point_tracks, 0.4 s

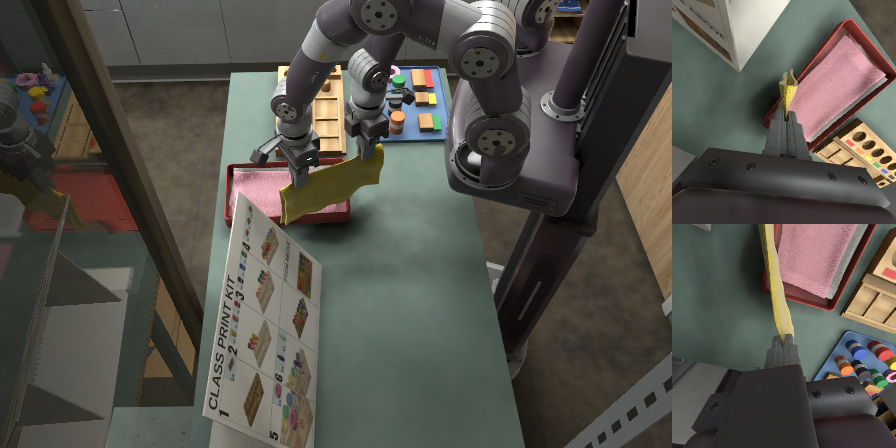R 64 -157 1283, 1 59 81, -50 -69 51, 4. L -77 -93 1238, 1 59 81, -51 -69 51, 4. Base. Camera 1120, 0 -58 -81
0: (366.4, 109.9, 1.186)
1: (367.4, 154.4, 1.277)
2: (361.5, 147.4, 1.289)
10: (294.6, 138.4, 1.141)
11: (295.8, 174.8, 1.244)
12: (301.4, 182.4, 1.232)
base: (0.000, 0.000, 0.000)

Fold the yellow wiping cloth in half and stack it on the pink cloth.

0: (354.9, 120.2, 1.168)
1: (355.2, 164.1, 1.260)
2: (351.6, 157.7, 1.271)
10: (276.3, 140.1, 1.137)
11: (279.7, 176.9, 1.240)
12: (282.8, 183.6, 1.229)
